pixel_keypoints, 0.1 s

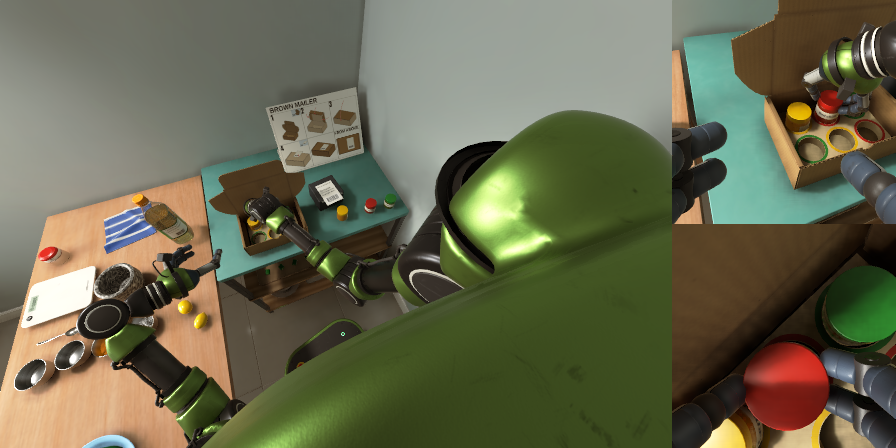R -275 -39 921, 1 13 99, 95 29 -5, 39, tips 0 -28 145, 12 28 147, -12 28 146. L -378 81 648, 3 -50 87, 100 4 -2, 66, tips 0 42 145, 12 -41 146, -12 -41 146. Base. Camera 1654, 0 -50 -87

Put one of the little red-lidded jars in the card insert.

R422479512427484510437489511t500511498i500488497m500490498 L340587500383542500351540500t500499499i500500500m500500500
